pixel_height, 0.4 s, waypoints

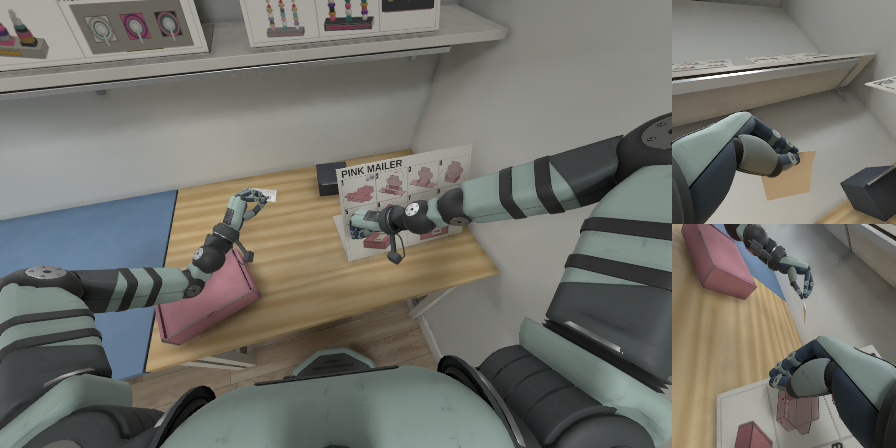R 56 524 323, -16 98 9, -86 -18 48, 0, tips 12 35 104, 18 43 105, 3 41 105, -10 42 102. L -204 476 412, 57 37 74, 4 88 -47, 0, tips 12 -33 104, 17 -40 105, 4 -45 105, -11 -49 102. Base. Head -6 55. Camera 674, 0 82 57, 100 0 0

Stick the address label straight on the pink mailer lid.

R355235151500500500500t501504499i500498499m500499500r500500500 L262199198t505489496i500509496m500501500r500501499 B463511628
